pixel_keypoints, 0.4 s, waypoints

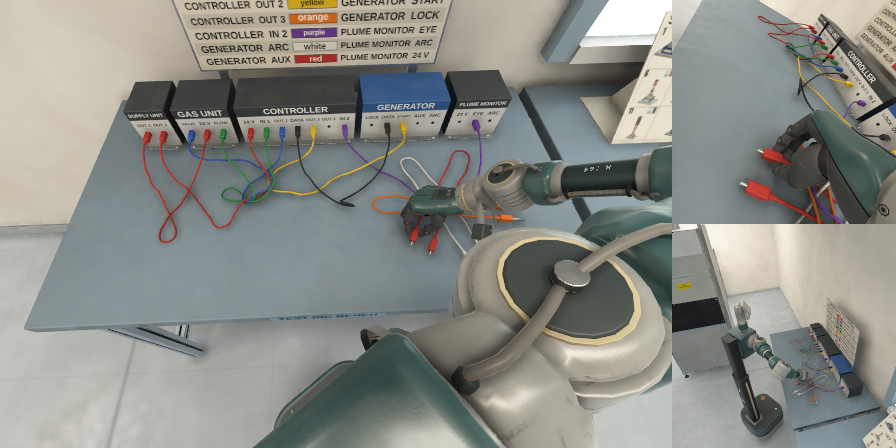R 181 13 703, -10 57 82, -89 -41 18, 7, tips 15 34 125, 24 57 126, 6 55 125, -10 40 63, -21 39 57. Base. Head -37 60. Camera 1439, 0 -49 -87

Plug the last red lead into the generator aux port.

R607419403591483418581478415t502519494i498489496m500493497r500500496l500500497 B500500500 E500500
